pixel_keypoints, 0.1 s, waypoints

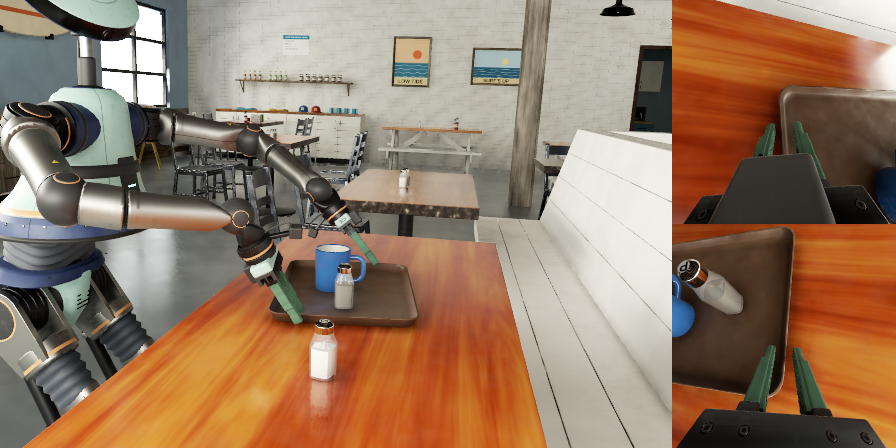R -76 171 1201, 46 81 36, -5 43 -90, 25. L 96 93 1590, 61 79 -5, -3 -3 -100, 26. Camera 439, 3 -98 -20

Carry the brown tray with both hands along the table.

R430556499462619499459638499 L508496500536552500536551500
